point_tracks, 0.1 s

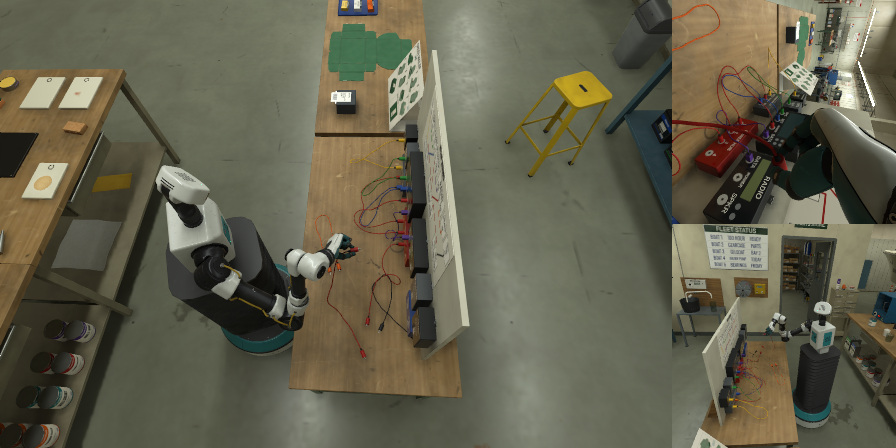R 58 94 1309, 80 19 56, -16 -85 51, 5, tips 15 32 123, 17 59 125, 6 45 63, -10 43 56, -22 42 51. Base. Camera 1562, -5 -47 -88
0: (323.8, 243.6, 1.241)
1: (351.5, 251.8, 1.302)
2: (350.2, 245.8, 1.315)
3: (0.015, 0.032, 0.123)
4: (0.017, 0.059, 0.125)
5: (0.006, 0.045, 0.063)
6: (-0.010, 0.043, 0.056)
7: (-0.022, 0.042, 0.051)
base: (0.000, 0.000, 0.000)

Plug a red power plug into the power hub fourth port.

0: (327.1, 239.4, 1.297)
1: (352.4, 245.9, 1.367)
2: (351.3, 241.2, 1.376)
3: (0.017, 0.047, 0.118)
4: (0.019, 0.043, 0.119)
6: (-0.010, 0.043, 0.055)
